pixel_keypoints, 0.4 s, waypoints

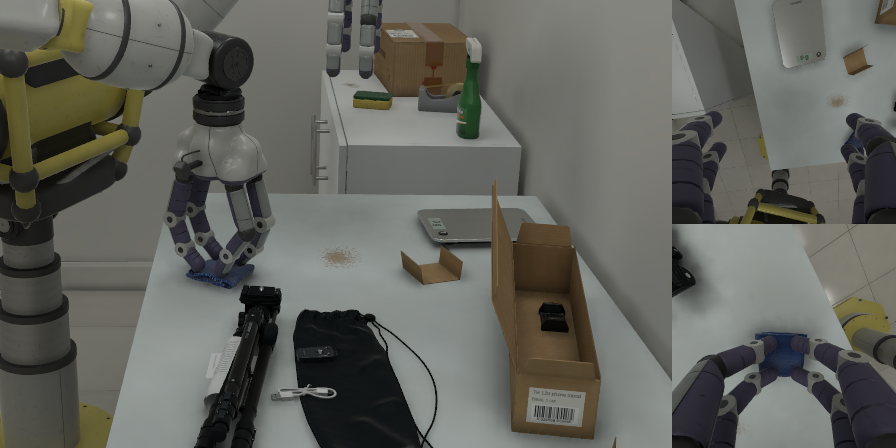R -198 54 1824, -3 94 34, -89 -19 42, 22, tips 30 -24 234, 29 24 234, -29 24 235, -29 -24 234. L 36 -324 2039, -3 94 35, -9 34 -94, 202, tips 29 117 235, 29 -117 235, -29 -117 235, -29 117 235. Camera 724, 3 -94 -35

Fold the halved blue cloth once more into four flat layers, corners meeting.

R383432497395537496372530498t500500501i500500500m500500500r500500500 L520151500
